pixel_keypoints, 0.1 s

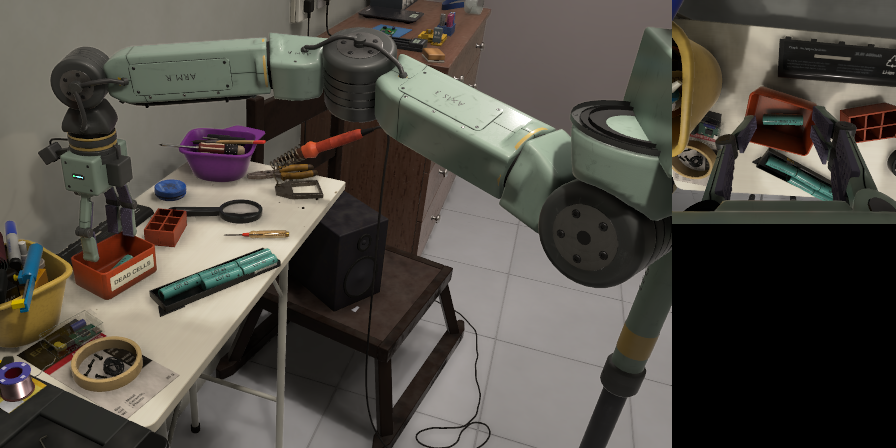R -346 20 949, -6 86 50, 26 -47 84, 70. Camera 586, 6 -86 -50

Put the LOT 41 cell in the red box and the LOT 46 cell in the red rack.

R261411500254541500288498500
